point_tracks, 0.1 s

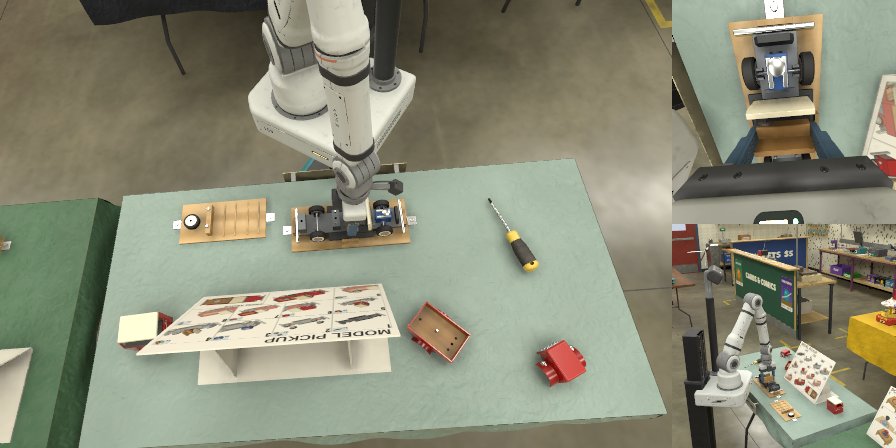R 35 -18 920, -1 41 91, 7 91 -41, 70. Base. Camera 892, -6 -40 -92
0: (352.2, 191.1, 0.810)
1: (348.1, 198.7, 0.938)
2: (351.3, 232.8, 0.902)
base: (0.000, 0.000, 0.000)

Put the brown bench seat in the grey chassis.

0: (352.3, 192.7, 0.818)
1: (348.2, 200.8, 0.945)
2: (351.3, 233.2, 0.910)
